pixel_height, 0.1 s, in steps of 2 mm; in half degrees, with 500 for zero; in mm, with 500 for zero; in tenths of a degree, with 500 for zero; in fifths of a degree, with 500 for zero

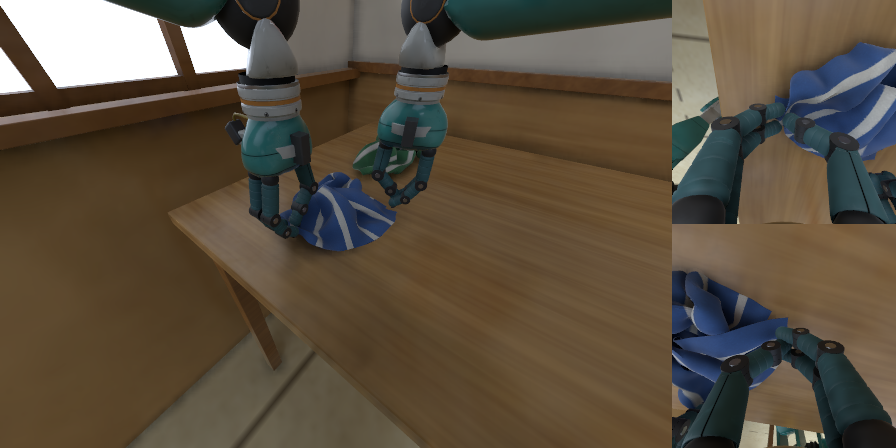R 103 210 323, -1 100 0, 94 1 -33, 0, tips 0 1 143, 12 -1 145, -12 -3 144. L -65 210 256, 0 100 -1, 58 0 81, 0, tips 0 7 142, 12 -7 144, -12 -10 145. Base. Head 0 40. Camera 1054, 0 64 77, 100 0 0

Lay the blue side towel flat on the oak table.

R398186432500500500500t500507494i500494495m500495496 L289210432499500500500t500483490i500514494m500516492 B500500500 E500500
